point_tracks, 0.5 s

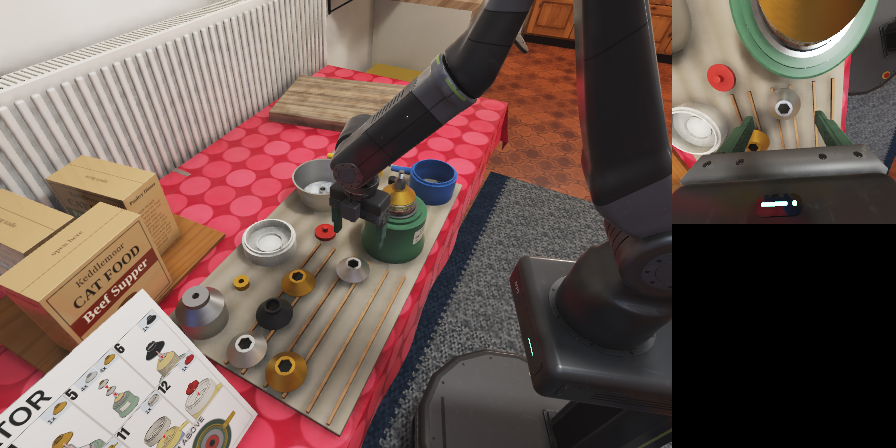R 46 23 789, 1 72 69, 84 37 -39, 88. Base. Camera 687, 0 -72 -69
0: (359.0, 189.1, 0.707)
1: (335.2, 224.4, 0.811)
2: (379.6, 243.8, 0.768)
base: (0.000, 0.000, 0.000)

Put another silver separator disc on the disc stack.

0: (354.1, 212.7, 0.734)
1: (334.3, 241.1, 0.844)
2: (371.5, 266.6, 0.791)
